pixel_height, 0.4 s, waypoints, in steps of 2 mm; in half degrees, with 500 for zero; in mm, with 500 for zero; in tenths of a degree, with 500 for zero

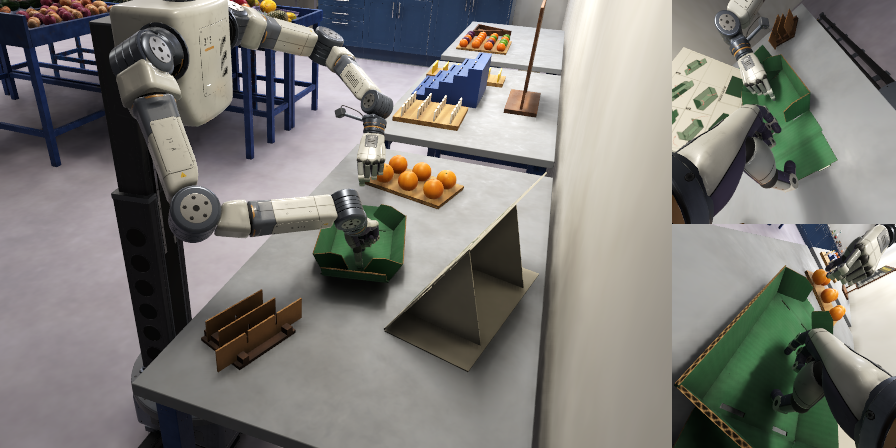R 90 760 1160, 22 97 0, 15 -4 99, 40, tips 12 11 119, 15 88 123, 6 44 74, -10 40 66, -22 39 60. L 104 679 1419, 0 100 0, 15 0 99, 31, tips 16 -14 110, 16 -77 108, 6 -44 74, -10 -40 66, -21 -39 59. Base. Camera 1624, 2 50 87, 100 -4 0

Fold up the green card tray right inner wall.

R358262424497500503503t502500500i502504501m500500500r500500499l501500499 L366200439494506501499t500499497i500499499m500500499r500500501l500500501 B500500500
